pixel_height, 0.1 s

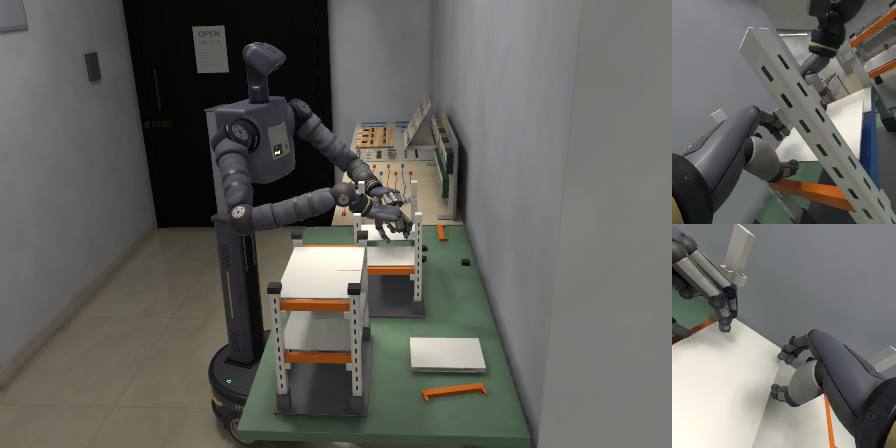R 157 708 1719, 30 95 10, 95 -30 0, 40, tips 14 19 125, 24 74 125, 7 74 125, -10 40 66, -21 39 60. L 152 700 1852, 27 75 -61, -35 66 66, 40, tips 15 -19 124, 23 -74 125, 6 -74 125, -10 -40 66, -22 -39 60. Base. Camera 903, -1 36 93, 100 4 0

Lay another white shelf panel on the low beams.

R396236188491500498498t508502500l500500500 L390220193507499497485t505492499i500501501m500500500r500500500l500500500 B500500500
